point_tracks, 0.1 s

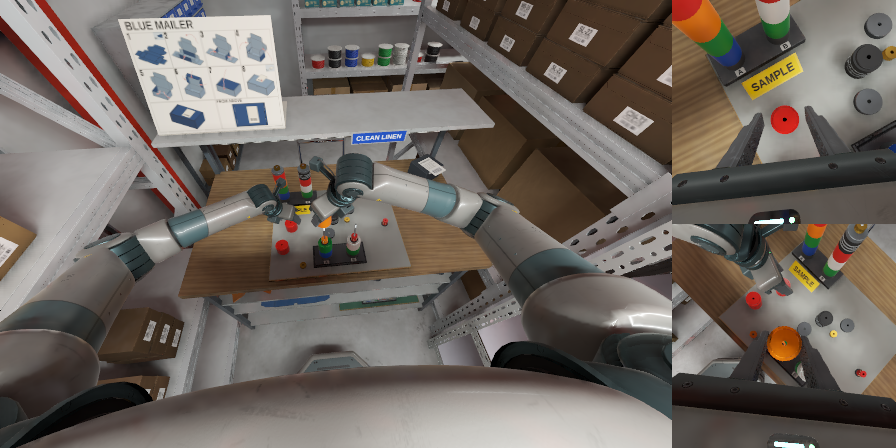R -40 -21 675, -29 28 92, 73 -55 40, 49. L -188 -20 907, 12 20 97, 96 22 -16, 66. Base. Head -5 54. Camera 798, 0 -58 -81
0: (333.0, 201.3, 0.565)
1: (313.1, 222.2, 0.661)
2: (330.3, 209.9, 0.689)
10: (277.8, 210.5, 0.790)
11: (298.7, 220.4, 0.900)
12: (278.8, 215.8, 0.914)
base: (0.000, 0.000, 0.000)
head: (-0.087, 0.942)

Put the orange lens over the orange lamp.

0: (333.3, 203.1, 0.571)
1: (314.1, 223.1, 0.668)
2: (329.9, 211.7, 0.693)
10: (277.6, 210.3, 0.789)
11: (298.5, 220.3, 0.899)
12: (278.7, 215.7, 0.913)
